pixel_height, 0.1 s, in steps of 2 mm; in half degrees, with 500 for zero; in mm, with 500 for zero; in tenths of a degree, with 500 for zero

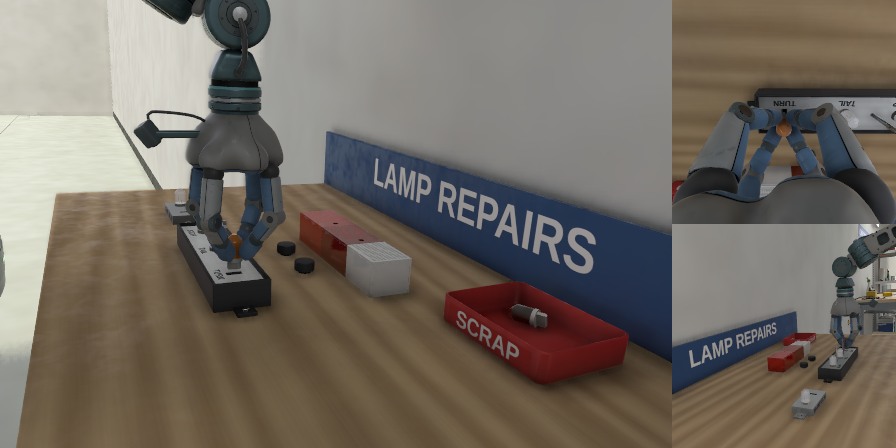R -113 212 655, 0 100 0, 36 0 93, 14, tips 0 -17 156, 17 0 157, 0 15 158, -16 0 157. Base. Camera 1130, 1 27 96, 100 -5 0

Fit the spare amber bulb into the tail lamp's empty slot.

R235245458500500500486t500511495i480501489m501478487r520501488 B500500500
